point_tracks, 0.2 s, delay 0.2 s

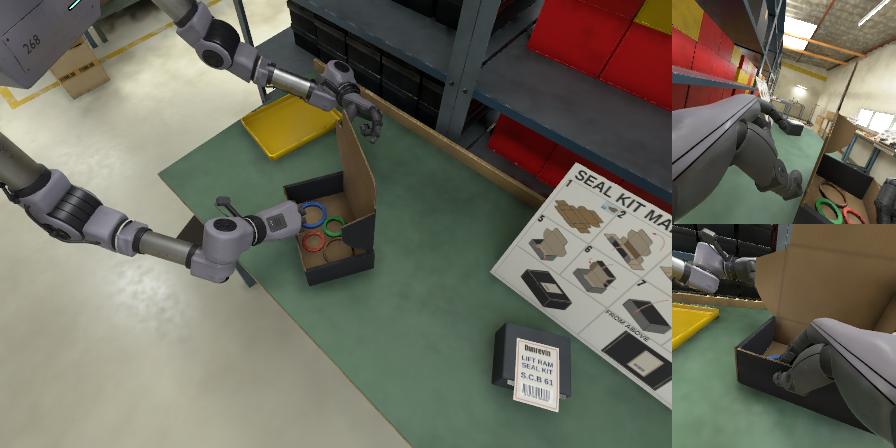R -112 -24 938, 11 0 99, 92 -38 -10, 0, tips 16 39 124, 21 53 126, 5 51 126, -11 50 122, -29 51 110. L 58 -197 925, -12 99 -12, -84 -4 55, 42, tips 15 -7 119, 24 -86 121, 5 -44 74, -11 -40 66, -27 -38 59. Base. Camera 841, -6 -52 -85
0: (277.0, 211.9, 0.819)
1: (285.9, 214.8, 0.939)
2: (293.3, 211.7, 0.937)
3: (0.016, 0.039, 0.124)
4: (0.021, 0.053, 0.126)
5: (0.005, 0.051, 0.126)
6: (-0.011, 0.050, 0.122)
7: (-0.029, 0.051, 0.110)
10: (364.6, 95.0, 0.940)
11: (348.1, 142.8, 0.942)
12: (370.5, 140.7, 0.908)
13: (0.015, -0.007, 0.119)
14: (0.024, -0.086, 0.121)
15: (0.005, -0.044, 0.074)
16: (-0.011, -0.040, 0.066)
17: (-0.027, -0.038, 0.059)
base: (0.000, 0.000, 0.000)

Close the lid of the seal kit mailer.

0: (277.6, 213.8, 0.827)
1: (286.3, 216.5, 0.947)
2: (293.6, 213.4, 0.945)
3: (0.020, 0.071, 0.107)
4: (0.019, 0.032, 0.115)
5: (0.005, 0.040, 0.119)
6: (-0.010, 0.043, 0.119)
7: (-0.029, 0.047, 0.109)
10: (364.7, 94.8, 0.940)
11: (348.2, 142.5, 0.942)
12: (370.6, 140.5, 0.908)
13: (0.015, -0.008, 0.119)
15: (0.005, -0.043, 0.074)
